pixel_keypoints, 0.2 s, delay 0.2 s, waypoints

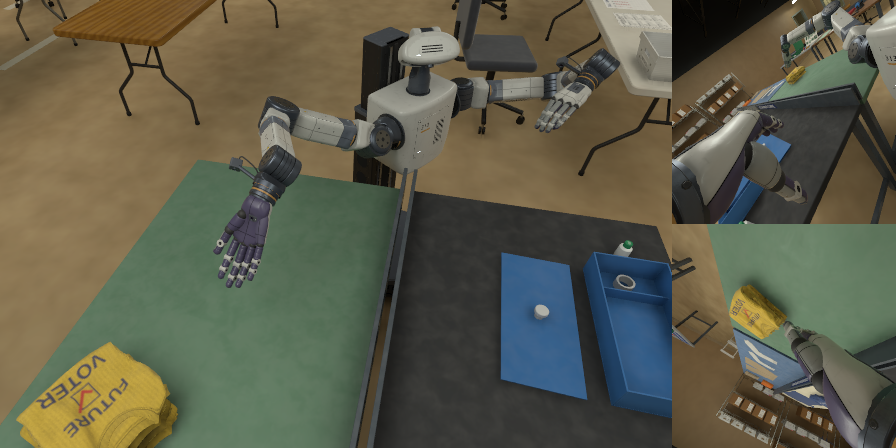R -237 49 859, -49 48 -73, -9 80 59, 28, tips 55 104 74, 26 141 100, 4 153 102, -18 145 97, -40 123 85. L 629 -292 1293, -29 83 48, 72 -15 68, 96, tips 15 12 123, 21 -105 124, 4 -106 125, -13 -107 122, -27 -101 104. Camera 1769, 0 -70 -71

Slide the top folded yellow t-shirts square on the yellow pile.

R424478482385508481389540487t500500500i501504495m500500500r500500500l500501498 L731293500716353500702352499t500500500i500500500m500500500r500500500l499497499
